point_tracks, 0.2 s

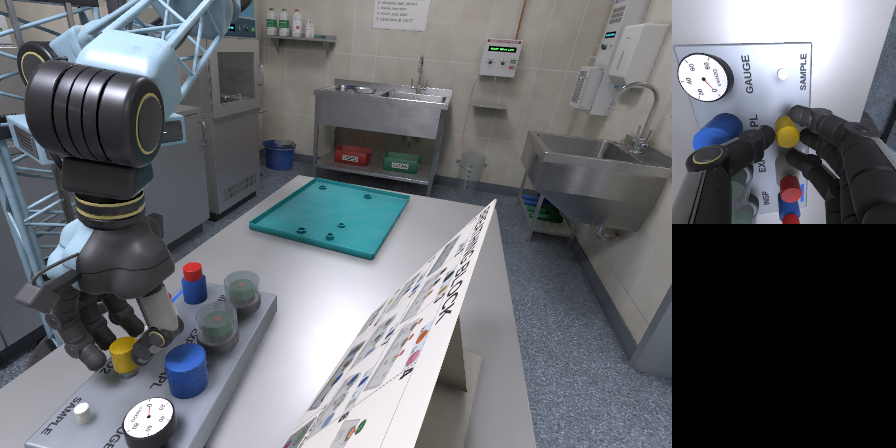R -257 145 460, -18 87 45, -94 -28 18, 29, tips 0 -23 175, 30 14 175, 0 29 178, -30 14 175. Base. Camera 439, 6 -90 -43
0: (116.8, 260.6, 0.406)
1: (142.2, 348.3, 0.456)
2: (108.7, 334.8, 0.465)
3: (0.000, -0.023, 0.175)
4: (0.030, 0.014, 0.175)
5: (0.000, 0.029, 0.178)
6: (-0.030, 0.014, 0.175)
base: (0.000, 0.000, 0.000)

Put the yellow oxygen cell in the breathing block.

0: (116.3, 260.6, 0.405)
1: (146.2, 350.1, 0.455)
2: (104.0, 333.2, 0.465)
3: (0.000, -0.030, 0.175)
4: (0.030, 0.026, 0.177)
5: (0.000, 0.035, 0.178)
6: (-0.030, 0.025, 0.177)
